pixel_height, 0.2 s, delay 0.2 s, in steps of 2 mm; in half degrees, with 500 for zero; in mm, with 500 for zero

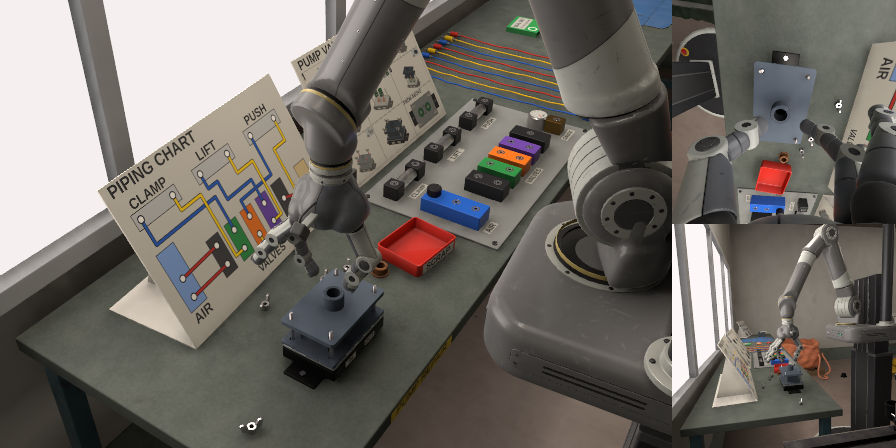R -11 739 867, -1 100 0, -87 0 50, 43, tips 0 -34 176, 30 113 166, 0 32 178, -30 112 167. Camera 1671, 0 60 80, 100 0 0

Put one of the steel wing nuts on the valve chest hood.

R302259465500424499502t500498500i500511491m500500500r500512491
